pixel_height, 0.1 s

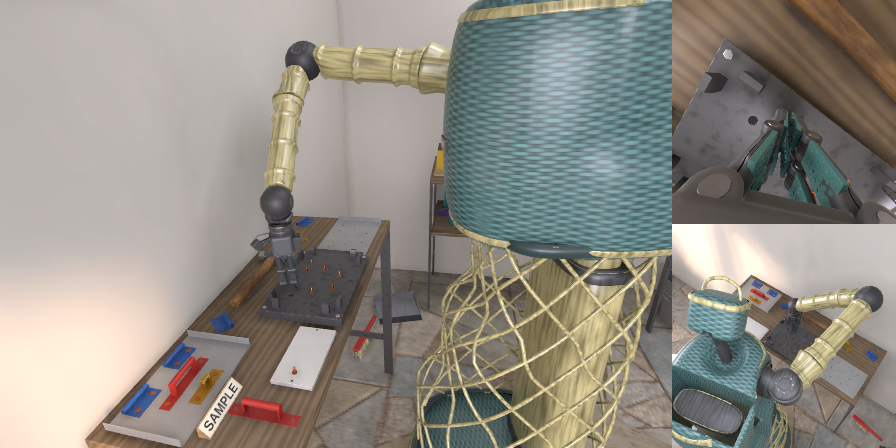R -184 605 984, 0 100 1, -7 -1 100, 4. Base. Camera 664, -3 41 91, 100 8 0

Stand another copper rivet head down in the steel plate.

R288279050500500500496 B500500500
